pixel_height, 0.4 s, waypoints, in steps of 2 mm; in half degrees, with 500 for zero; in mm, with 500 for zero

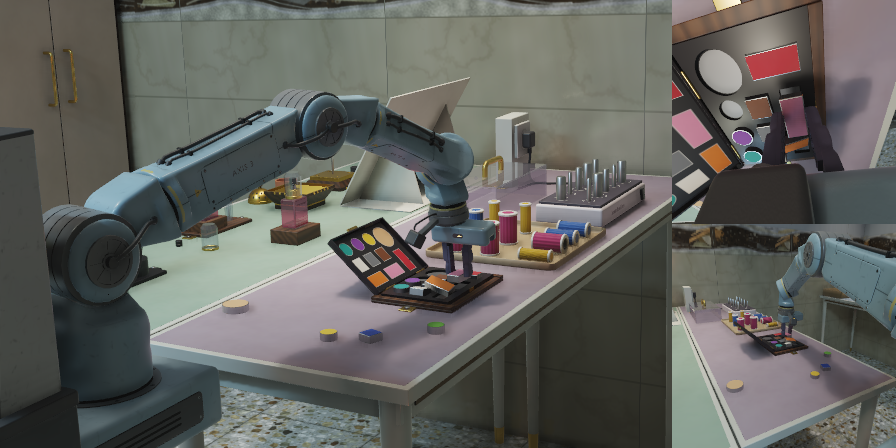R 180 530 1880, 7 99 11, 85 0 -53, 22. Camera 1375, -1 23 97, 100 5 0

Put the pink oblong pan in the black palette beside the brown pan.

R453274416506500496494
